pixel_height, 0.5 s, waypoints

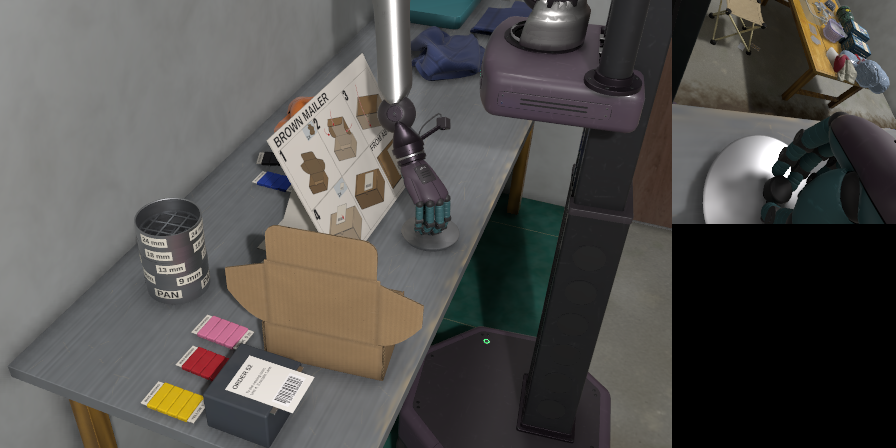R 189 926 1254, 0 100 0, 53 0 -85, 20, tips 15 29 125, 21 67 125, 4 61 125, -12 56 122, -27 57 109. Base. Camera 956, 0 59 80, 100 1 0

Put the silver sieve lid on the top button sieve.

R430220036500500500481t501517495i499491497m500496498r500504500l500505500 B500500500
